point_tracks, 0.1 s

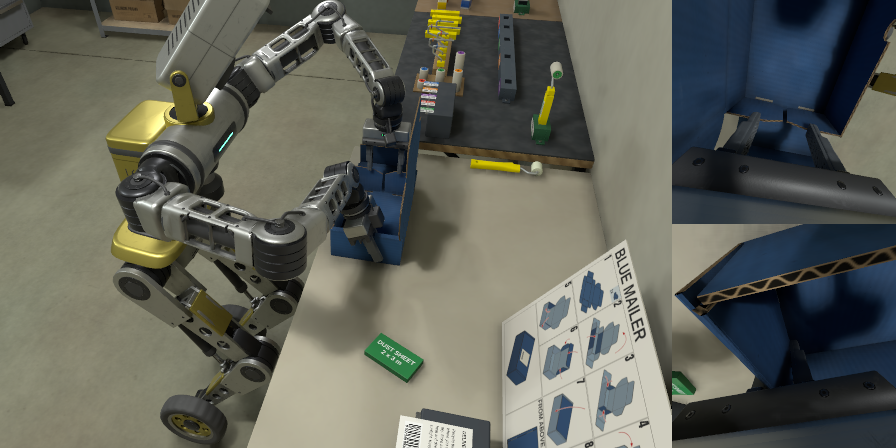R 95 64 1207, 40 76 51, 23 -62 75, 17. L 124 -146 1354, 2 75 66, -97 -14 18, 65. Base. Camera 1658, -1 -75 -66
0: (356.7, 210.2, 1.146)
1: (375.6, 256.9, 1.193)
2: (378.4, 246.0, 1.221)
10: (386.2, 124.1, 1.275)
11: (367.5, 163.5, 1.361)
12: (400.7, 167.4, 1.346)
base: (0.000, 0.000, 0.000)

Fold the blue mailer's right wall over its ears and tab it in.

0: (357.7, 214.4, 1.158)
1: (375.8, 261.7, 1.200)
2: (378.4, 252.3, 1.227)
10: (386.2, 126.8, 1.281)
11: (367.3, 165.6, 1.368)
12: (400.4, 169.8, 1.353)
